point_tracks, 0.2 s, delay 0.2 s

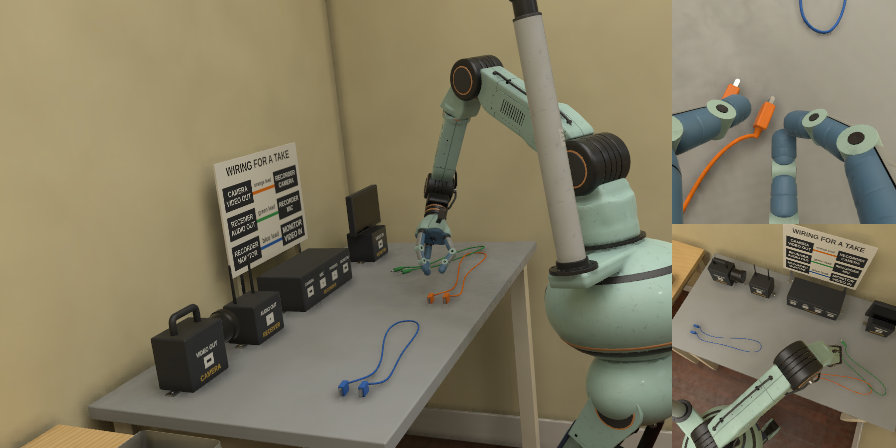R 238 114 1839, -18 85 -50, -91 4 40, 18, tips 0 -34 147, 7 4 147, -7 4 147. Base. Camera 587, -12 -97 -20
0: (432.8, 227.5, 1.899)
1: (434.8, 267.2, 1.832)
2: (420.4, 267.5, 1.847)
3: (0.000, -0.034, 0.147)
4: (0.007, 0.004, 0.147)
5: (-0.007, 0.004, 0.147)
base: (0.000, 0.000, 0.000)

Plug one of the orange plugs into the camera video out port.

0: (433.3, 231.3, 1.901)
1: (434.8, 271.1, 1.834)
2: (420.8, 271.3, 1.849)
3: (0.000, -0.034, 0.146)
